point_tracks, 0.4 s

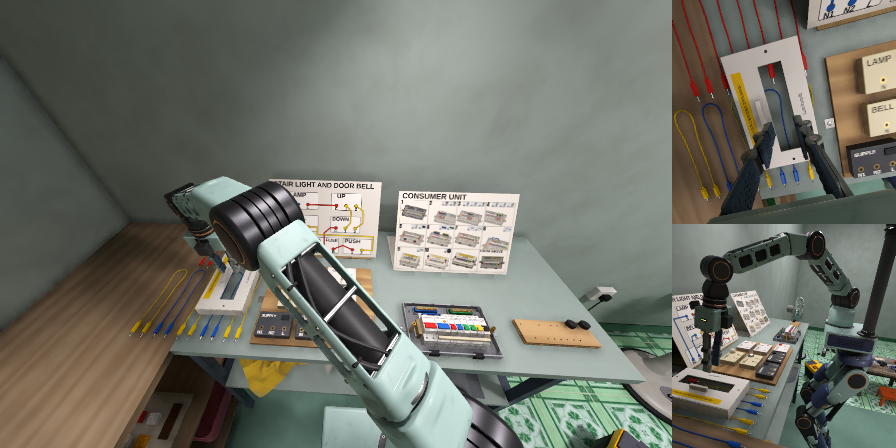R -351 139 730, 0 69 72, 100 1 -2, 33. Base. Camera 696, 0 -76 -65
0: (212.8, 242.5, 0.644)
1: (219.4, 265.7, 0.731)
2: (235.4, 265.9, 0.730)
base: (0.000, 0.000, 0.000)

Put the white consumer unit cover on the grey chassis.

0: (200.3, 245.7, 0.665)
1: (208.4, 267.4, 0.753)
2: (223.1, 267.7, 0.752)
